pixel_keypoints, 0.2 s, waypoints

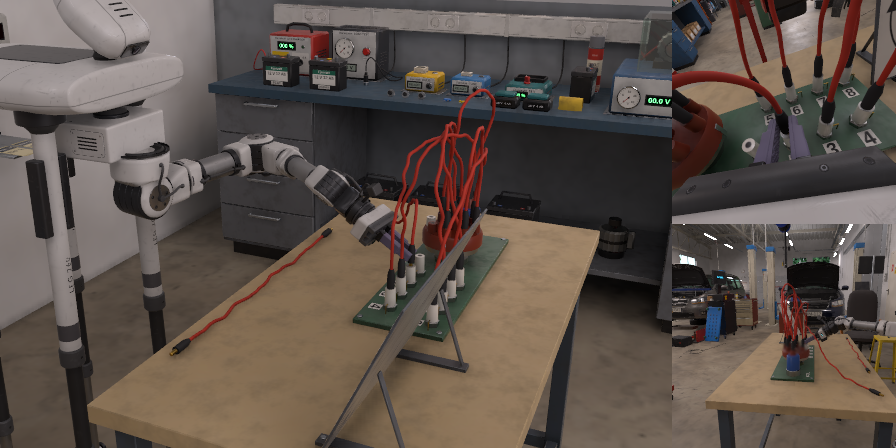R 155 62 1698, 74 63 -24, -53 31 -79, 14. Base. Camera 1566, 0 -94 -35

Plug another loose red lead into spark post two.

R529497502573547499569552505 B500500500
